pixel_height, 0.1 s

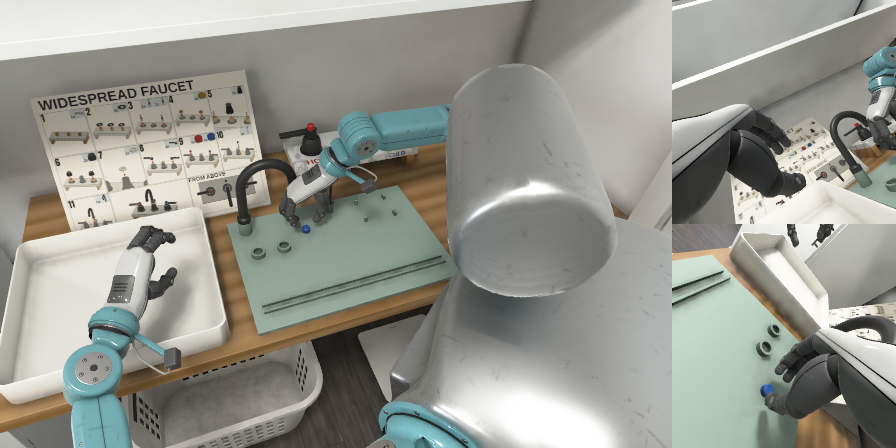R -50 660 709, -2 99 10, -97 0 -24, 27, tips 15 26 124, 21 68 125, 4 67 125. L -265 561 508, 15 52 84, 8 84 -53, 40, tips 15 -19 124, 21 -75 125, 4 -74 125. Base. Camera 709, 1 69 73, 100 -2 0

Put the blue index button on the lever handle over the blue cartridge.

R305222037500500500501t500499500i500501500 L168256148500500500501t500501500i500500500m500500500 B500500500
